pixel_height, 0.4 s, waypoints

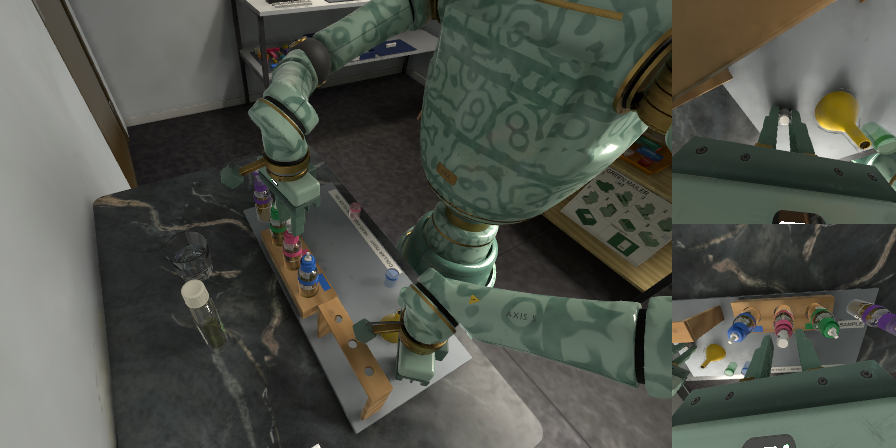R -56 445 407, 0 100 0, -63 0 78, 32. L 149 582 209, 0 100 0, 19 0 98, 16. Base. Camera 607, 4 74 67, 100 -6 0

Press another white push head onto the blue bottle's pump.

R288208188500499501504 L402353056500500500492 B500500500
